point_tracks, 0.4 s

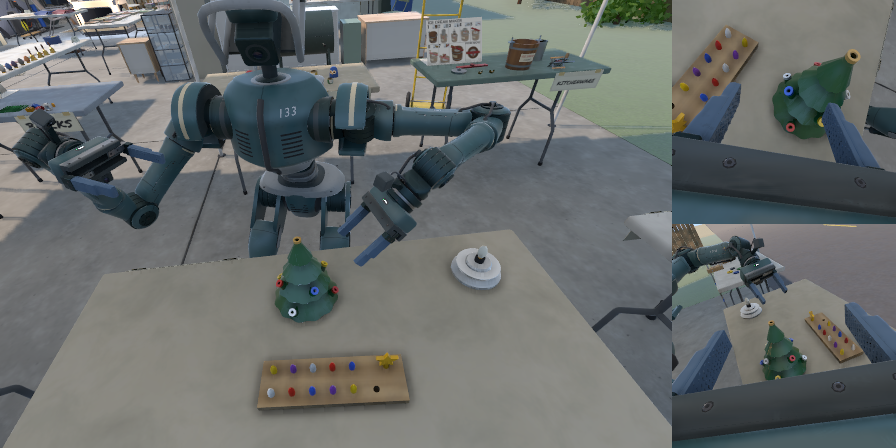R -369 -94 570, 96 25 -13, -26 62 -74, 110. L 33 40 617, -69 68 25, -34 -61 71, 79. Base. Camera 659, -4 -75 -66
0: (78.8, 157.6, 0.586)
1: (158.5, 155.7, 0.618)
2: (105.7, 191.0, 0.522)
10: (396.5, 201.1, 0.587)
11: (342.7, 227.4, 0.652)
12: (361.6, 260.5, 0.581)
base: (0.000, 0.000, 0.000)

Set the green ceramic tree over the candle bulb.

0: (78.6, 157.5, 0.586)
1: (158.2, 155.6, 0.619)
2: (105.4, 190.9, 0.522)
10: (396.2, 200.8, 0.587)
11: (342.5, 227.2, 0.652)
12: (361.4, 260.2, 0.581)
base: (-0.004, -0.040, 0.059)
